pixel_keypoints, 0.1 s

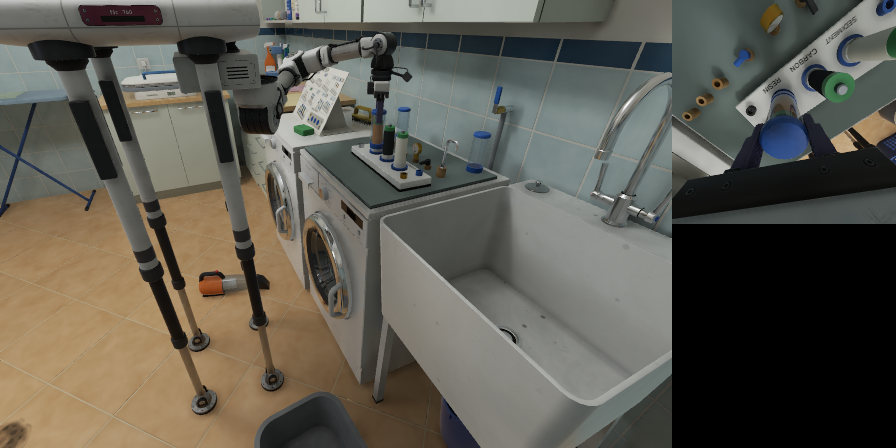R 150 -374 1126, 0 85 53, -6 53 -85, 52. Base. Camera 1307, -1 -85 -53

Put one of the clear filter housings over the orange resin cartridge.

R544284500545337493538343507 B500500500
